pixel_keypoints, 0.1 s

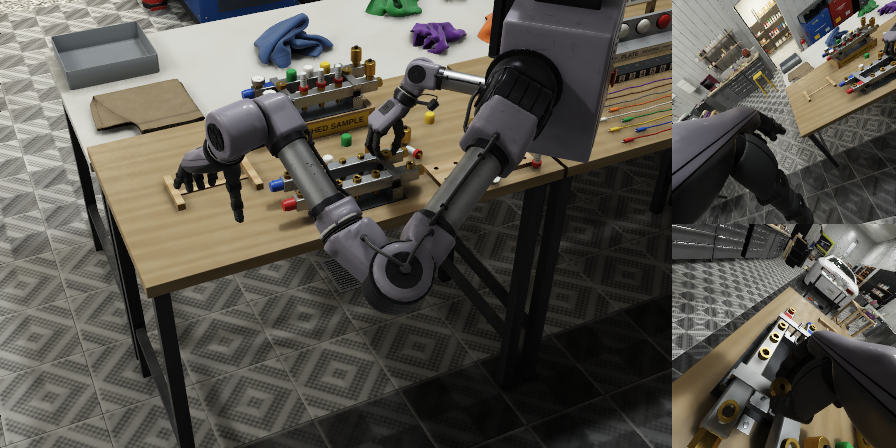R 128 -182 2247, 2 80 60, -91 27 -31, 22, tips 15 27 124, 22 64 125, 5 64 125, -12 43 56, -28 40 51. L -193 -44 1490, 1 79 61, 56 50 -66, 96, tips 15 12 123, 26 -105 124, 5 -106 125, -16 -106 122, -40 -102 103. Base. Camera 1335, -1 -79 -61

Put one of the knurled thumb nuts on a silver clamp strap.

R549334502553393501544397503t501514497i499492498m500493498r500500500l500500500 L379370500t500500500 B500500500
